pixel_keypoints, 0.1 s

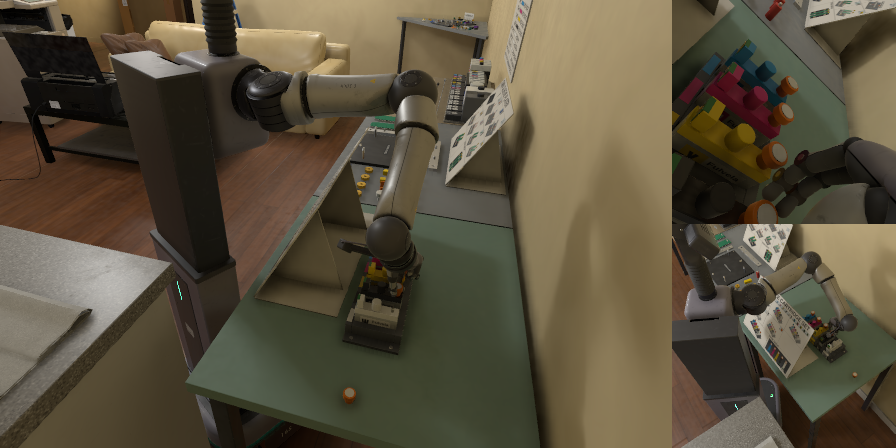R 126 123 816, -2 83 55, 59 -44 68, 24, tips 13 19 105, 21 56 105, 5 56 105, -8 36 47. Base. Camera 1465, 2 -83 -56

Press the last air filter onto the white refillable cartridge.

R568503474553591469570566484t500493500i499510500m500510500r500498505 B500500500
